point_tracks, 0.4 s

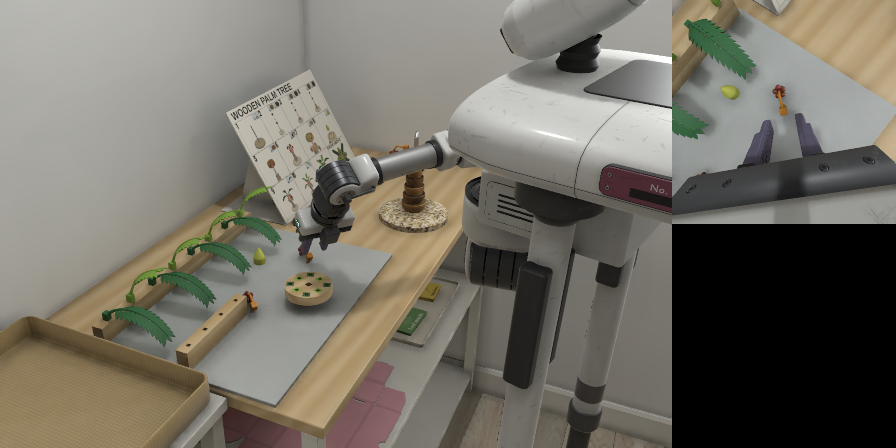R -45 46 1437, -22 54 81, 91 -19 38, 32. Base. Camera 774, -1 -89 -46
0: (325.3, 212.9, 1.339)
1: (301.9, 247.5, 1.427)
2: (324.7, 242.3, 1.446)
base: (0.000, 0.000, 0.000)

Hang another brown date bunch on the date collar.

0: (324.4, 214.1, 1.339)
1: (300.8, 248.8, 1.426)
2: (323.5, 243.7, 1.446)
